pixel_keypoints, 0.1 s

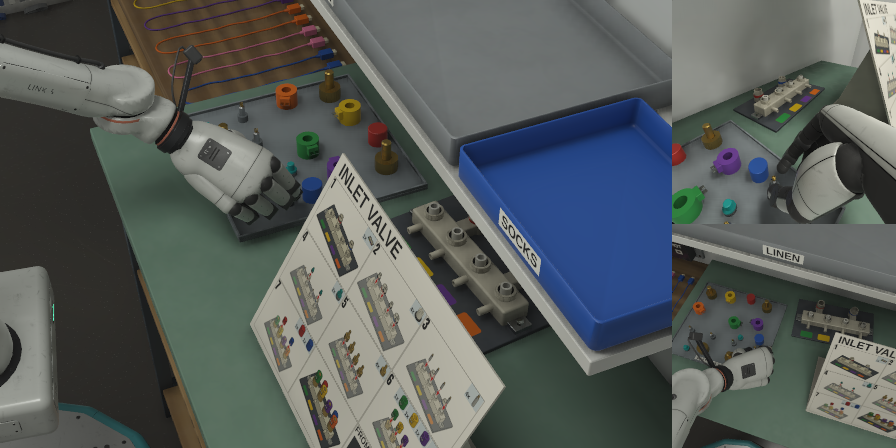R -85 -57 1668, 42 32 85, 73 42 -53, 6, tips 22 47 176, 22 87 178, 9 62 105, -14 57 94, -30 55 84. Base. Camera 1130, -3 -74 -68

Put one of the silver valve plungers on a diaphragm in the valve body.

R411406506441442506455454505t500498500i500500500m500500501r500499500l500500500 B500500500
